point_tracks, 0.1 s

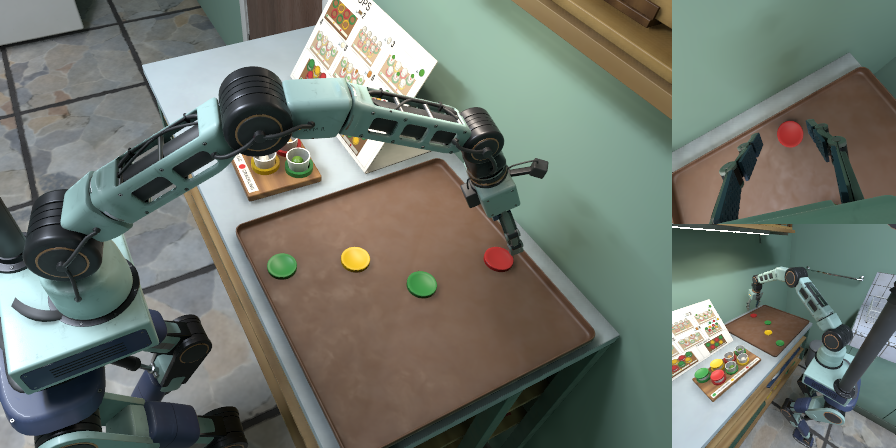R 330 10 1082, 39 53 75, 20 75 -63, 77. Base. Camera 918, 4 -65 -76
0: (494.0, 192.9, 0.992)
1: (495.4, 209.7, 1.113)
2: (515.0, 247.5, 1.051)
base: (0.000, 0.000, 0.000)

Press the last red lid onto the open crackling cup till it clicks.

0: (497.1, 194.6, 0.990)
1: (498.8, 211.2, 1.111)
2: (518.6, 249.1, 1.049)
